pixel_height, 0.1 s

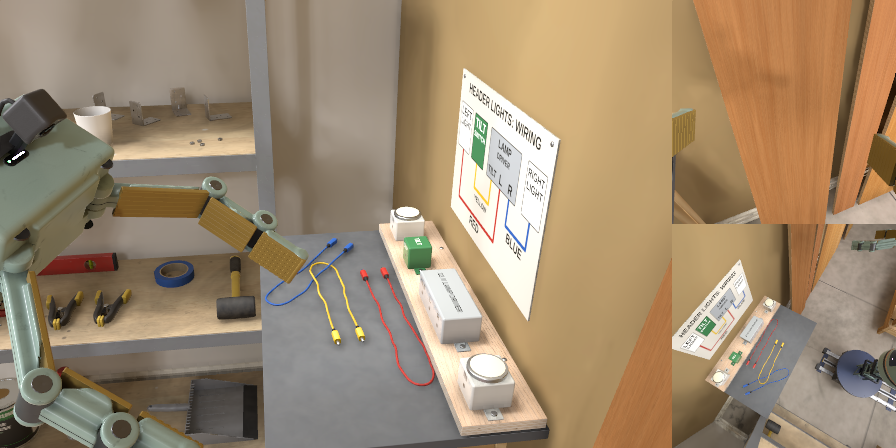R -58 282 350, 84 52 -18, -30 14 -94, 176. Camera 689, 0 46 89, 100 0 0

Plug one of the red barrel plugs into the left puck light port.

R254350407500500500460
